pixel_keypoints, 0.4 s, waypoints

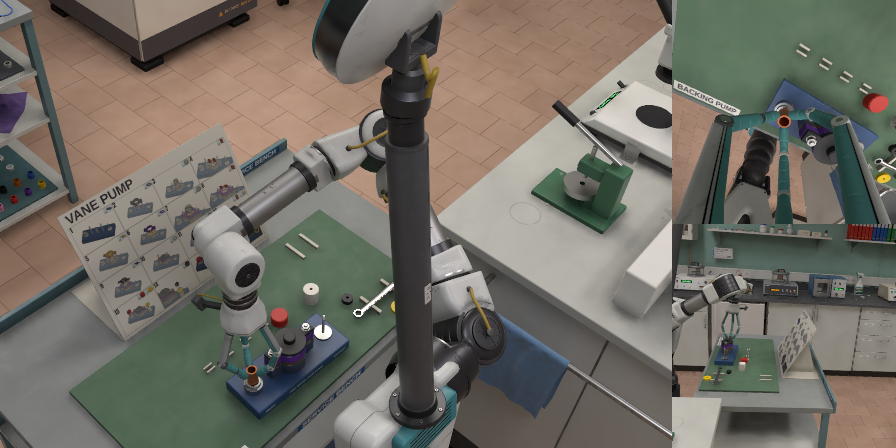R -162 276 1500, 1 73 68, 70 -49 51, 17, tips 0 -14 200, 13 7 200, -14 8 199. Camera 1375, 5 -70 -72

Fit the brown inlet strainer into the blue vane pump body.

R413661498411722503420712498t500505498i494496498m507496498
